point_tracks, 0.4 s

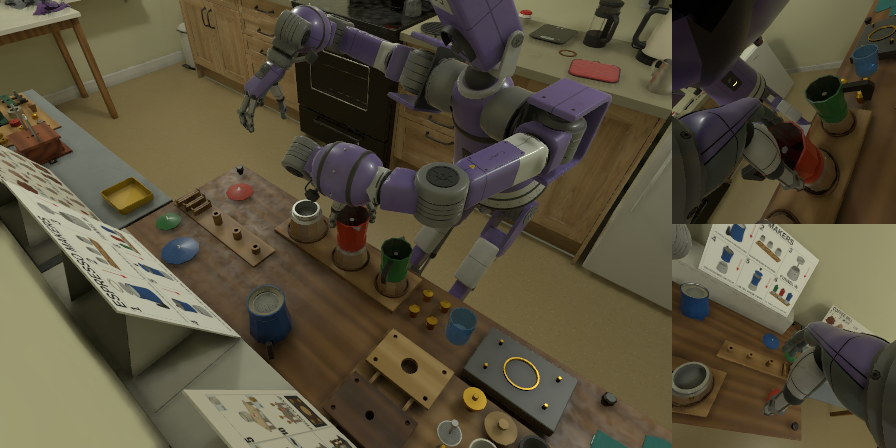R -177 -265 1033, 0 72 69, -81 41 -43, 83, tips 15 -3 125, 24 96 125, 6 96 125, -10 40 66. L 40 -11 980, 3 70 72, -97 18 -14, 78, tips 15 2 125, 23 -93 126, 6 -90 126, -11 -43 56. Base. Camera 832, 0 -72 -70
0: (259.8, 73.6, 0.950)
1: (283.2, 113.4, 1.055)
2: (247.6, 125.5, 1.011)
3: (0.015, -0.003, 0.125)
4: (0.024, 0.096, 0.125)
5: (0.006, 0.096, 0.125)
6: (-0.010, 0.040, 0.066)
10: (351.9, 180.4, 0.894)
11: (332.0, 222.2, 0.973)
12: (371.1, 214.8, 0.987)
13: (0.015, 0.002, 0.125)
14: (0.023, -0.093, 0.126)
15: (0.006, -0.090, 0.126)
16: (-0.011, -0.043, 0.056)
base: (0.000, 0.000, 0.000)

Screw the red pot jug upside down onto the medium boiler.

0: (259.6, 73.7, 0.950)
1: (283.0, 113.6, 1.055)
2: (247.4, 125.7, 1.011)
10: (351.4, 180.6, 0.896)
11: (334.3, 221.0, 0.978)
12: (368.1, 216.9, 0.985)
13: (0.014, -0.013, 0.127)
14: (0.023, -0.084, 0.128)
15: (0.006, -0.077, 0.125)
16: (-0.010, -0.043, 0.056)
